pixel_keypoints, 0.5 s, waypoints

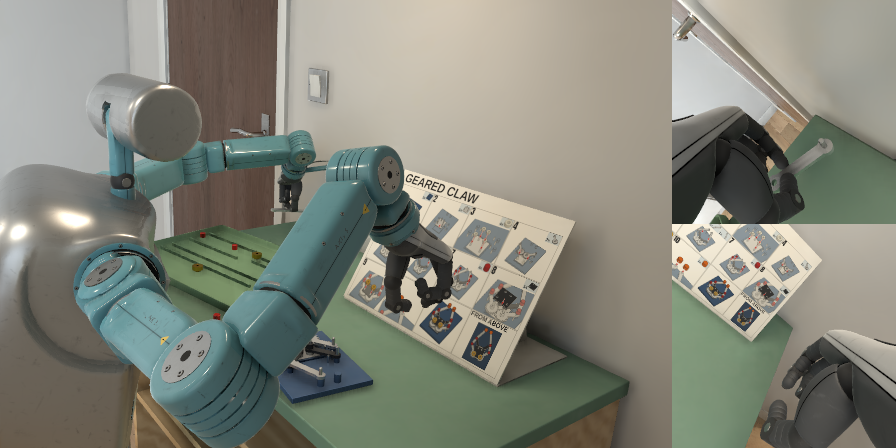R 106 115 875, -4 95 30, 86 -12 50, 8, tips 18 30 107, 18 63 108, 6 43 74. L -125 -32 1798, -5 95 30, 41 29 -86, 2, tips 18 -34 107, 18 -57 108, 7 -45 63. Base. Camera 574, 5 -95 -30

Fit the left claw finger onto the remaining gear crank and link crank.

R586499499570632499586626499t500499500i500500500m500500500 L454415500453481502452479498t501490495i502510494m500500500 B399491368
